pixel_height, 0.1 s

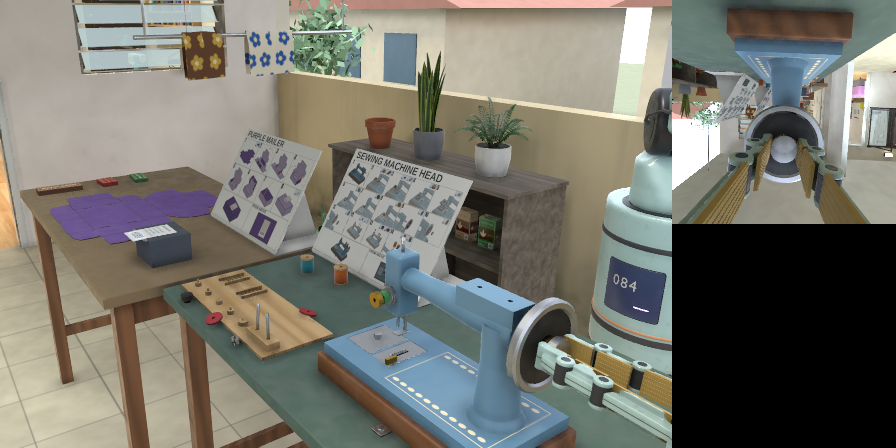R 284 405 672, -56 0 83, -83 -10 -56, 38. Base. Camera 610, 0 32 95, 100 1 0

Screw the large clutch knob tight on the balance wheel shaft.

R566358204499499502487 B500500500
